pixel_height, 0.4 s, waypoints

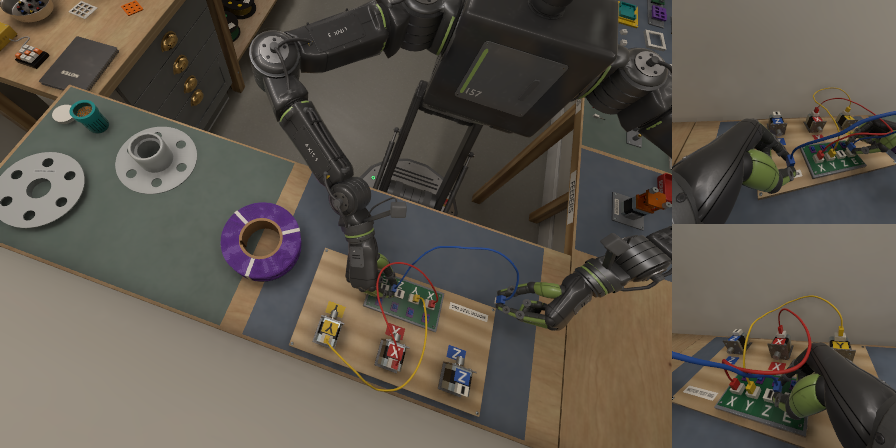R 161 653 96, 65 71 -28, -36 -5 -93, 4, tips 14 32 124, 16 57 126, 7 45 62, -10 43 56, -22 42 51. L 378 603 66, -70 69 19, 28 3 96, 3, tips 16 -34 125, 16 -59 127, 7 -45 63, -10 -43 56, -22 -42 51. Base. Camera 717, 6 94 34, 100 -7 0

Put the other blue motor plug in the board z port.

R392289063502502500496t501511497i502488496m500500500r500500500l500500500 L504300114500500500497t501489497i502512496m500500500r500500500l501501500 B500500500
